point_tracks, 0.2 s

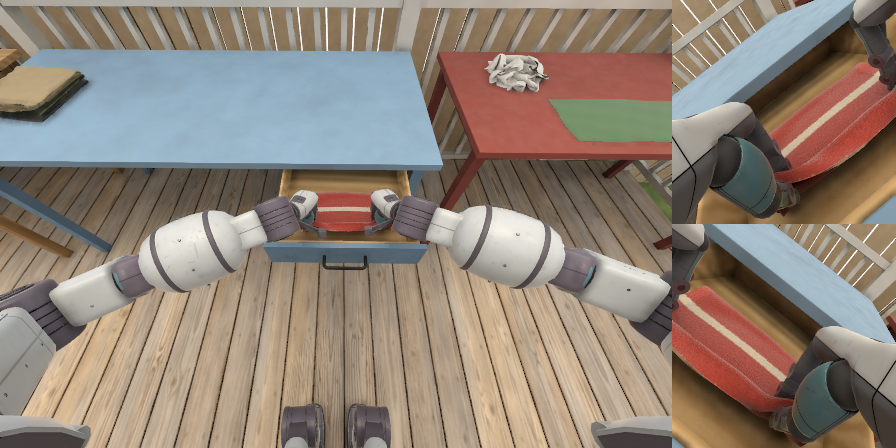R 130 -10 791, -1 46 89, -15 -88 45, 1, tips 22 41 154, 30 63 155, 6 62 153. L -82 -7 790, 2 46 89, -18 88 -45, 1, tips 23 -40 155, 30 -62 155, 6 -60 152. Base. Head 0 58. Camera 1393, 0 -53 -85
0: (383.4, 199.0, 0.685)
1: (377.3, 222.8, 0.786)
2: (375.8, 216.9, 0.796)
3: (0.022, 0.041, 0.154)
4: (0.030, 0.063, 0.155)
5: (0.006, 0.062, 0.153)
10: (304.0, 200.1, 0.683)
11: (308.1, 223.6, 0.786)
12: (309.6, 217.9, 0.795)
13: (0.023, -0.040, 0.155)
14: (0.030, -0.062, 0.155)
15: (0.006, -0.060, 0.152)
base: (0.000, 0.000, 0.000)
head: (0.001, 1.012)

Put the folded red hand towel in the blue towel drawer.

0: (383.2, 201.7, 0.687)
1: (377.1, 225.2, 0.789)
2: (375.7, 219.6, 0.798)
3: (0.026, 0.083, 0.137)
4: (0.028, 0.037, 0.142)
5: (0.007, 0.053, 0.149)
10: (304.0, 202.5, 0.687)
11: (308.1, 225.9, 0.788)
12: (309.6, 220.4, 0.798)
13: (0.026, -0.083, 0.137)
14: (0.028, -0.037, 0.143)
15: (0.007, -0.053, 0.149)
head: (0.002, 1.012)
